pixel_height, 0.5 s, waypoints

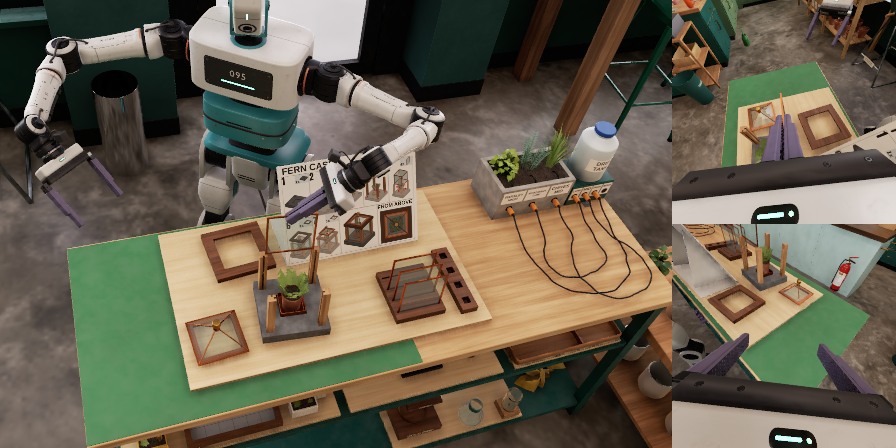R -486 1400 1233, 66 62 -42, -53 0 -85, 128. L 25 1275 1133, -73 66 -17, -22 0 98, 2. Base. Camera 1600, 8 75 66, 99 -11 0

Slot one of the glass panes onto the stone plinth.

R098206200 L290219316500500500498 B500500500
